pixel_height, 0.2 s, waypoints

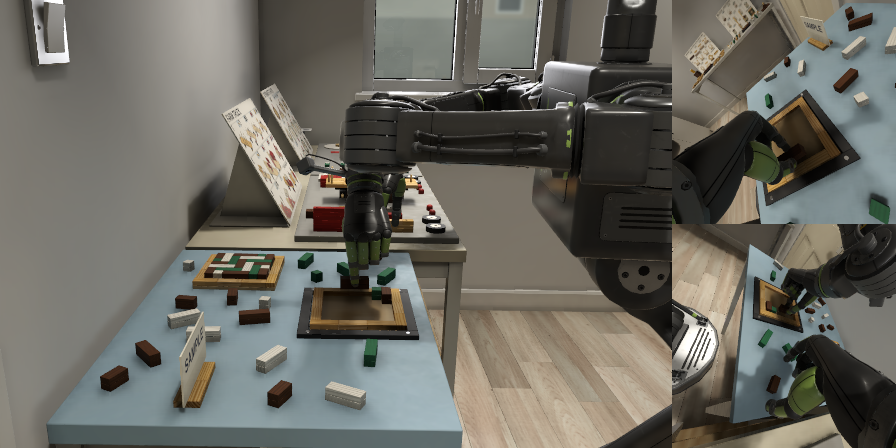R 104 344 1171, 0 100 0, -48 0 -88, 44, tips 15 6 124, 15 87 125, 6 43 74, -10 40 66, -21 39 59. L 36 371 963, 1 100 0, 1 0 100, 5, tips 16 -31 124, 16 -57 126, 7 -45 63, -10 -43 56, -22 -42 51. Base. Camera 419, 0 28 96, 100 -1 0

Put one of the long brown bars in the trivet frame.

R386225075500500500499t500500500i500500500m500501499r500502499l500500500 L357285030500500500495t502489497i502510496m500501500r500500500l500500500 B500501500
